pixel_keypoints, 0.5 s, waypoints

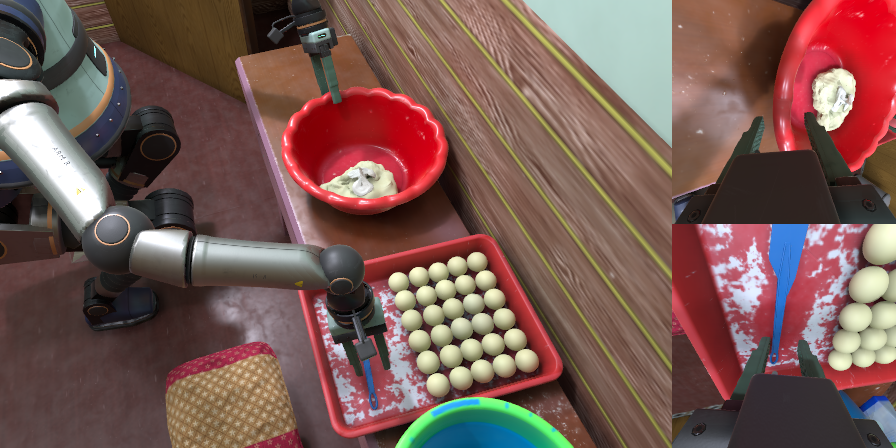R 58 230 822, 23 74 63, 96 -26 -6, 34. L -11 -278 1098, 26 87 42, 38 31 -87, 50. Camera 838, -1 -59 -81

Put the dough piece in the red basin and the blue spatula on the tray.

R502588414503673424537659424 L472159442495250443482249446
